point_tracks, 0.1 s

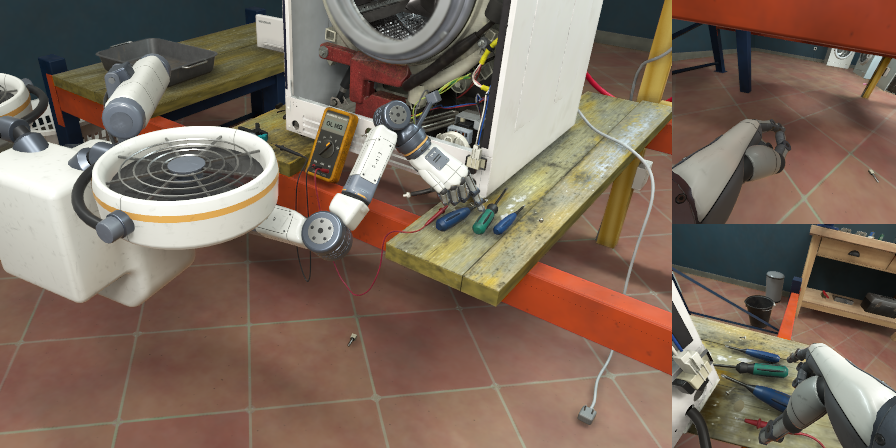R 249 -56 1255, 30 61 73, 69 38 -61, 71, tips 15 -12 123, 15 106 123, 6 43 75, -10 40 66, -21 39 59. L -374 85 1718, 71 64 30, -20 59 -79, 0, tips 33 -78 94, 28 -110 122, 6 -40 64, -10 -38 59, -22 -38 55. Camera 1238, 1 -85 -53
0: (445.7, 155.4, 1.167)
1: (438.1, 188.1, 1.282)
2: (474.3, 203.9, 1.227)
3: (0.015, -0.012, 0.123)
4: (0.015, 0.106, 0.123)
5: (0.006, 0.043, 0.075)
6: (-0.010, 0.040, 0.066)
7: (-0.021, 0.039, 0.059)
10: (168.8, 226.1, 1.682)
11: (201.1, 255.5, 1.710)
12: (203.7, 251.1, 1.726)
13: (0.033, -0.078, 0.094)
14: (0.028, -0.110, 0.122)
15: (0.006, -0.040, 0.064)
16: (-0.010, -0.038, 0.059)
17: (-0.022, -0.038, 0.055)

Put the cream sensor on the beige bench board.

0: (445.8, 156.5, 1.161)
1: (441.9, 190.3, 1.271)
2: (471.9, 203.4, 1.225)
3: (0.016, 0.002, 0.125)
4: (0.015, 0.092, 0.125)
13: (0.033, -0.078, 0.095)
16: (-0.010, -0.037, 0.059)
